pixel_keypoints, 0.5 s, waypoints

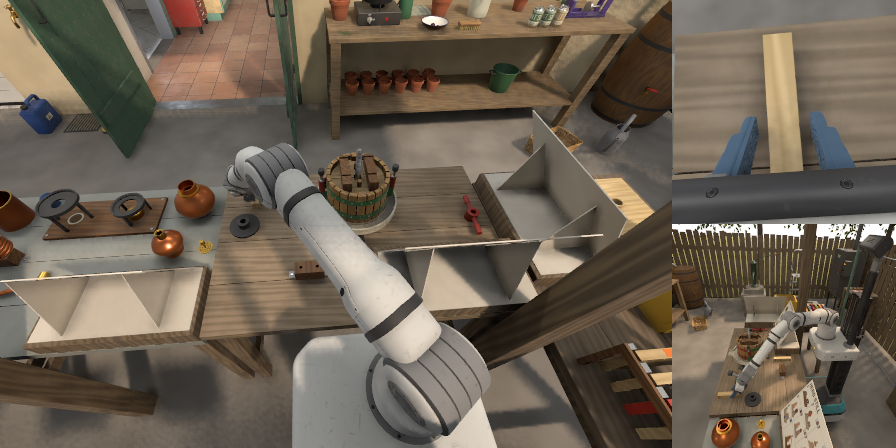R -298 -115 1064, -4 7 100, 100 -7 5, 46. Base. Head -5 53. Camera 819, 0 -60 -80

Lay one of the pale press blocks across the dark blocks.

R412444511411454509429452510 B500500500 E499500
